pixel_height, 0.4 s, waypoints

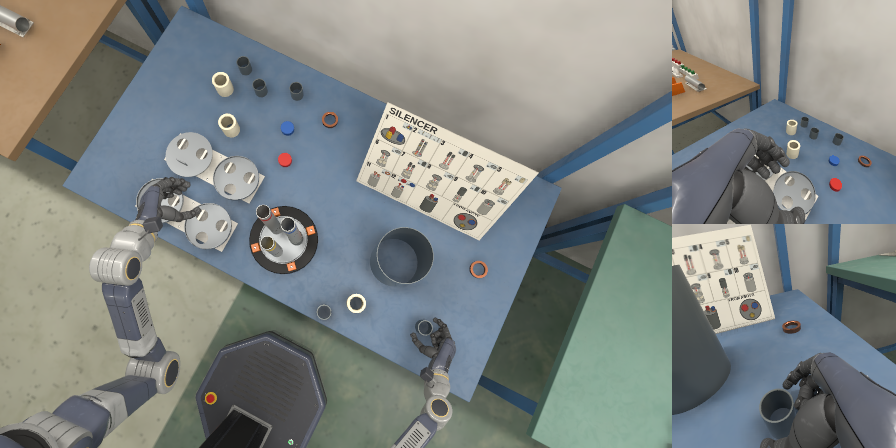R 268 1226 -83, -38 71 60, 85 0 53, 42, tips 15 8 125, 15 85 126, 6 43 74, -10 40 66, -22 39 59. L -328 924 229, 57 77 30, 47 0 -88, 49, tips 15 -15 124, 21 -79 125, 4 -79 126, -13 -79 121, -27 -81 109. Base. Camera 1260, 1 98 18, 100 -1 0

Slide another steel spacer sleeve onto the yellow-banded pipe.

R425328034500500500481t500514500i500486500m500501500l500500500 L189197336500500500501t500500500r500500500l500500500 B500500500
